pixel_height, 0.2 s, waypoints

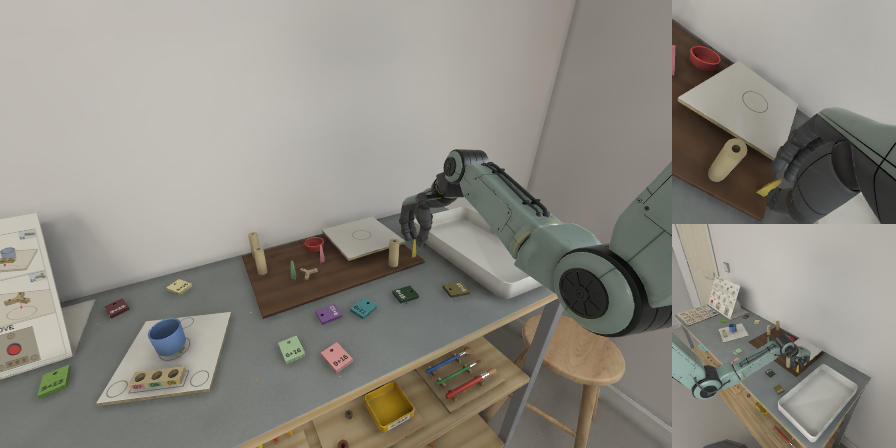R 200 427 718, 0 100 0, -36 0 93, 20, tips 19 37 149, 31 76 150, 8 76 150, -13 48 80. Base. Camera 500, -2 46 89, 100 5 0

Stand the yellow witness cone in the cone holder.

R414243052501499501501t500500500i500500500m500500500r500500500
